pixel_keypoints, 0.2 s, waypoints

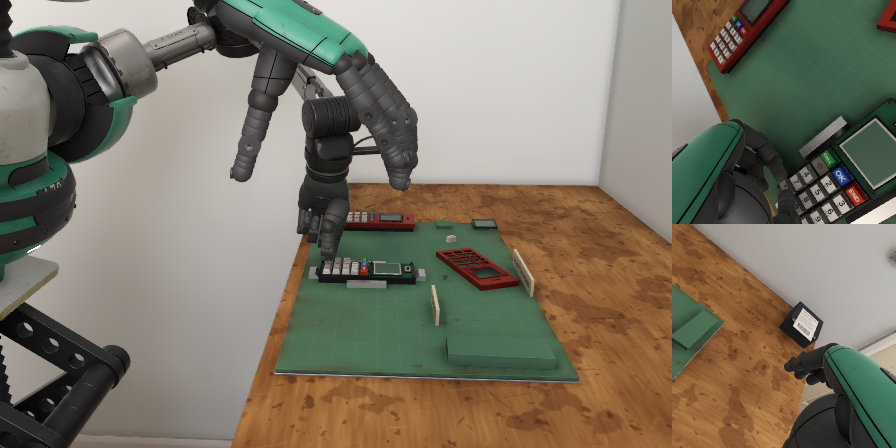R -12 -43 490, 0 95 31, 100 2 -6, 96, tips 15 -12 123, 21 106 124, 4 106 125, -13 107 122, -28 104 102. L -13 57 952, -15 99 -3, -6 -4 -100, 2, tips 18 -33 107, 19 -57 108, 7 -44 67, -10 -41 59, -22 -40 54. Base. Camera 365, 0 -95 -31

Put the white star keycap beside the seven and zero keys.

R481163500 L502436500490557498491556502t500501500i500498500m500500501r500500500l501500500 B500500500
